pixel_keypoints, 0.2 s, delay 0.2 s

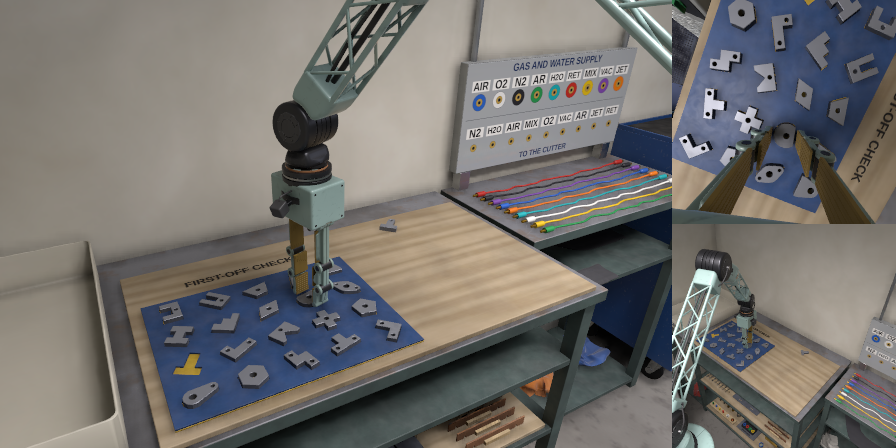R -52 128 1017, 0 89 45, -67 -34 66, 48. Base. Camera 1485, 0 -89 -45

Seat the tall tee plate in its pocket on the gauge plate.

R458472441478574428443541459 B500500500
